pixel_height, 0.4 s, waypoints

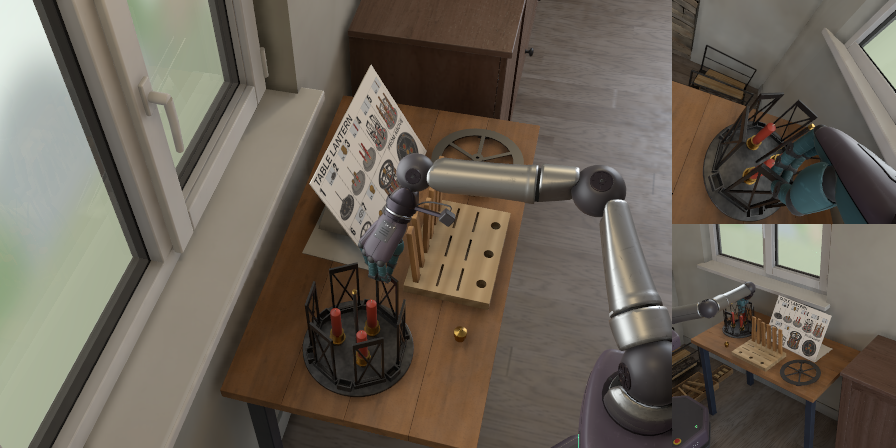R 27 1440 1064, -1 100 1, -65 0 -76, 0, tips 16 37 124, 24 54 125, 8 52 125, -10 43 56, -22 42 51. Base. Camera 1631, -4 77 64, 100 5 0

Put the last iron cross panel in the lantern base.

R385274186500500500499t501514496i499496499m498492496r500500500l501499501 B500500500
